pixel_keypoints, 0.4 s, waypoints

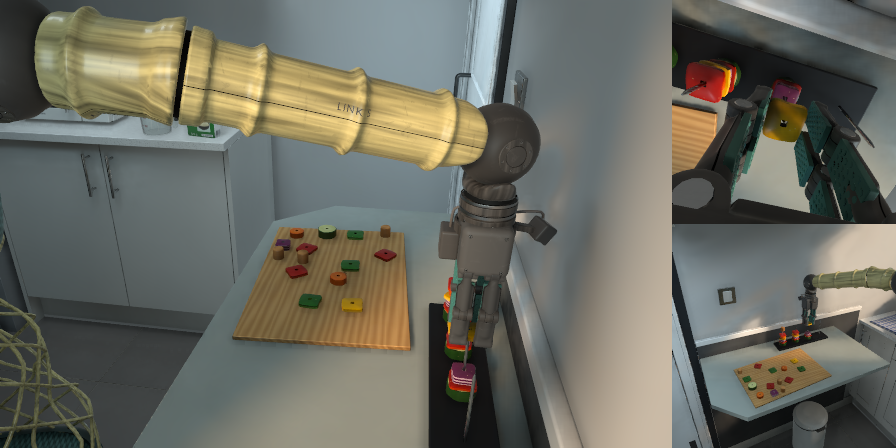R 169 122 665, -1 90 44, -16 43 -89, 34. Camera 525, 1 -90 -43

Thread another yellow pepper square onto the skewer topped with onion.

R640569532627670525630706533
